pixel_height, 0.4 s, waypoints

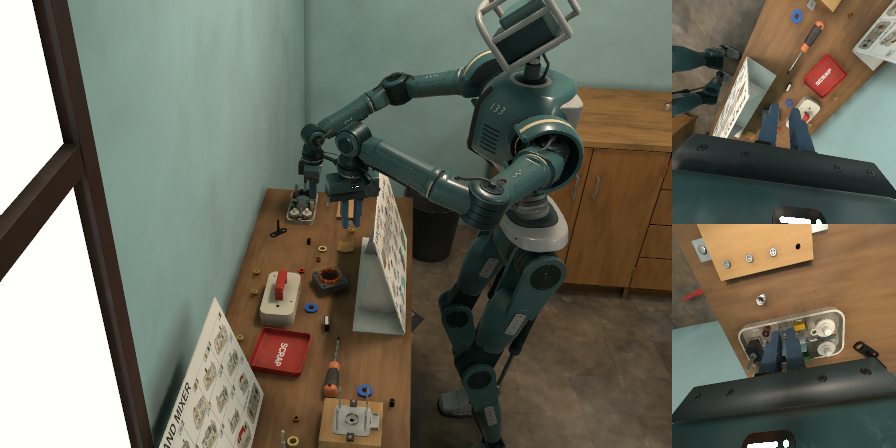R -51 1214 1943, 0 100 1, -7 1 -100, 8. L 49 904 1331, 0 100 1, -97 0 -26, 16. Base. Camera 1275, 1 56 83, 100 -2 0

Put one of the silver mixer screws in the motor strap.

R312195053500500500492 L350220371 B500500500
